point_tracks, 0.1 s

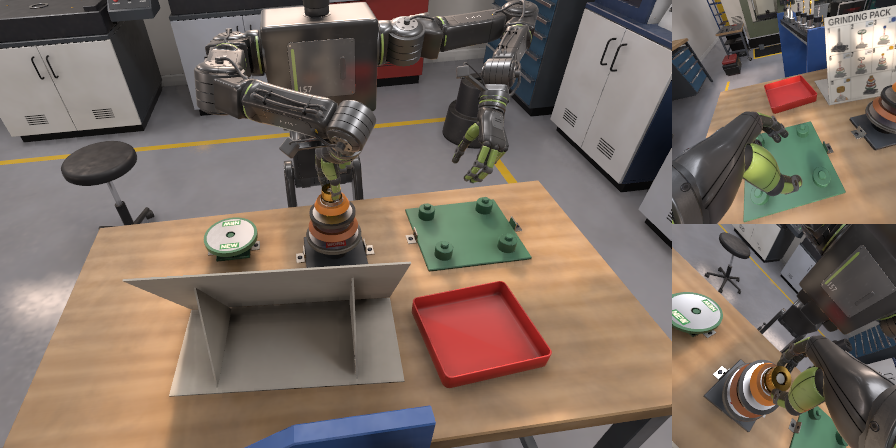R -9 -73 892, 6 74 67, -29 -63 72, 31, tips 14 24 124, 24 70 125, 6 70 124, -10 43 56, -22 42 51. L 294 -130 990, -43 74 52, -21 -64 74, 62, tips 15 -8 125, 24 -85 125, 6 -85 125, -10 -40 66, -21 -39 60. Base. Camera 723, -4 -75 -66
0: (326.2, 136.9, 0.812)
1: (334.1, 194.8, 0.873)
2: (327.0, 180.7, 0.910)
3: (0.014, 0.024, 0.124)
4: (0.024, 0.070, 0.125)
5: (0.006, 0.070, 0.124)
6: (-0.010, 0.043, 0.056)
7: (-0.022, 0.042, 0.051)
10: (495.3, 121.1, 0.928)
11: (455.5, 156.9, 1.020)
12: (470.9, 176.2, 0.960)
13: (0.015, -0.008, 0.125)
14: (0.024, -0.085, 0.125)
15: (0.006, -0.085, 0.125)
16: (-0.010, -0.040, 0.066)
17: (-0.021, -0.039, 0.060)
base: (0.000, 0.000, 0.000)

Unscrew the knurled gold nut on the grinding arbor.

0: (325.0, 136.7, 0.812)
1: (332.5, 194.0, 0.875)
2: (325.2, 181.8, 0.908)
3: (0.013, 0.023, 0.124)
4: (0.024, 0.071, 0.125)
5: (0.006, 0.071, 0.124)
10: (494.7, 120.8, 0.928)
11: (455.0, 156.6, 1.020)
12: (470.4, 175.9, 0.960)
13: (0.015, -0.008, 0.124)
14: (0.024, -0.084, 0.125)
16: (-0.010, -0.040, 0.067)
